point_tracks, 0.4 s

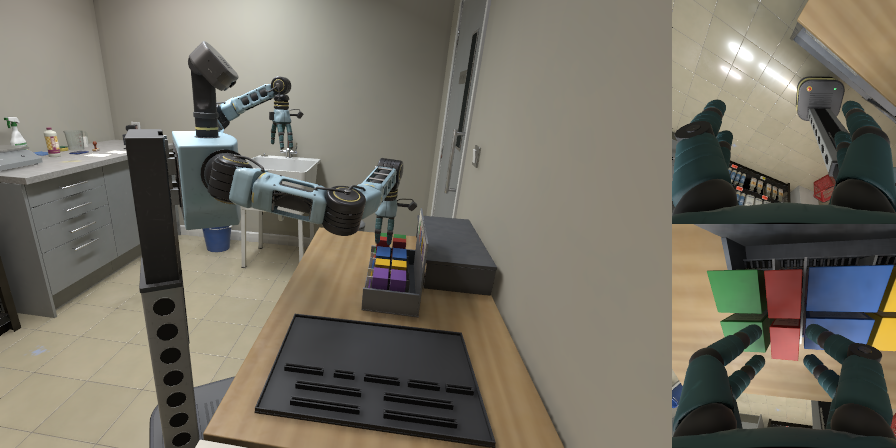R 155 37 1187, -2 89 46, -18 45 -87, 43, tips 18 -30 131, 19 29 131, -19 30 131, -19 -29 131. L -222 -330 1501, -4 94 34, 42 33 -84, 112, tips 19 66 131, 19 -66 131, -19 -66 131, -19 66 131. Base. Camera 1431, 4 -94 -34
0: (386.1, 200.4, 1.132)
1: (383.6, 229.8, 1.215)
2: (382.3, 239.1, 1.160)
3: (0.018, -0.030, 0.131)
4: (0.019, 0.029, 0.131)
5: (-0.019, 0.030, 0.131)
6: (-0.019, -0.029, 0.131)
10: (280.5, 111.7, 1.460)
11: (285.7, 144.7, 1.445)
12: (276.0, 140.2, 1.556)
13: (0.019, 0.066, 0.131)
14: (0.019, -0.066, 0.131)
15: (-0.019, -0.066, 0.131)
16: (-0.019, 0.066, 0.131)
base: (0.000, 0.000, 0.000)

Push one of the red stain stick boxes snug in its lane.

0: (386.0, 203.9, 1.136)
1: (383.4, 233.7, 1.214)
2: (382.4, 241.6, 1.169)
3: (0.018, -0.024, 0.131)
4: (0.019, 0.024, 0.131)
5: (-0.019, 0.025, 0.131)
6: (-0.019, -0.024, 0.131)
